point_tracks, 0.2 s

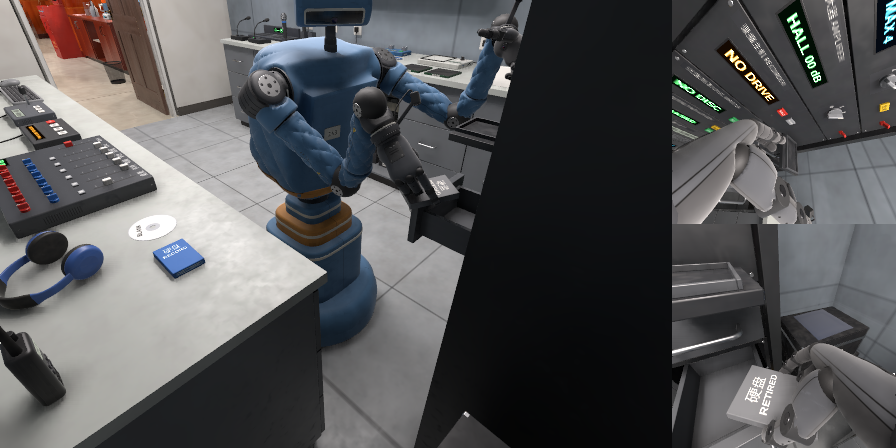R 198 -76 784, 55 58 60, 6 69 -72, 46, tips 16 4 124, 27 88 125, 6 45 63, -14 43 56. L 388 -417 832, -76 32 -57, -57 -75 33, 96, tips 17 13 122, 29 -106 124, 6 -107 125, -18 -107 121. Camera 544, -1 -82 -57
0: (400.6, 150.7, 0.711)
1: (420.7, 179.9, 0.807)
2: (427.9, 198.2, 0.760)
3: (0.016, 0.004, 0.124)
4: (0.027, 0.088, 0.125)
5: (0.006, 0.045, 0.063)
6: (-0.014, 0.043, 0.056)
10: (522.8, 44.6, 0.900)
11: (482.2, 32.1, 0.851)
12: (517.7, 61.0, 0.813)
13: (0.017, 0.013, 0.122)
14: (0.029, -0.106, 0.124)
15: (0.006, -0.107, 0.125)
16: (-0.018, -0.107, 0.121)

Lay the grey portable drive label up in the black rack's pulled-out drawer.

0: (419.7, 146.3, 0.722)
1: (437.6, 176.9, 0.814)
2: (443.3, 191.2, 0.779)
3: (0.023, 0.047, 0.116)
4: (0.023, 0.045, 0.114)
6: (-0.013, 0.043, 0.056)
10: (522.9, 44.6, 0.900)
11: (482.3, 32.2, 0.852)
12: (517.8, 61.1, 0.813)
